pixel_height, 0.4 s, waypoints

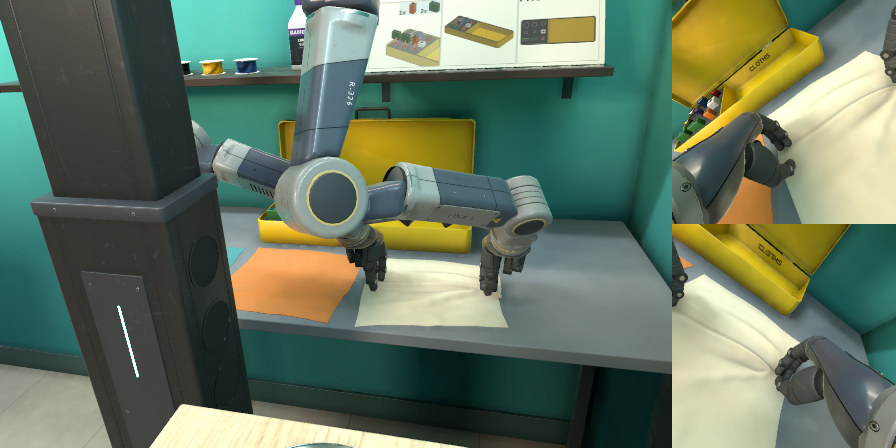R 246 465 760, -6 100 3, 26 -1 97, 0, tips 16 43 122, 23 58 125, 6 57 124, -10 42 56, -22 42 51. L 46 465 810, 7 100 0, -26 2 -97, 20, tips 15 -31 123, 24 -66 125, 6 -68 124, -10 -40 65, -21 -39 58. Base. Camera 480, -2 39 92, 100 6 0

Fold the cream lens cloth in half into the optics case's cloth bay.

R488289013500500500505t499495502i500499500m500500500r500499505l501499504 L374280016500500500526t500515501i500489501m500491501r500500501l501500501 B500500500
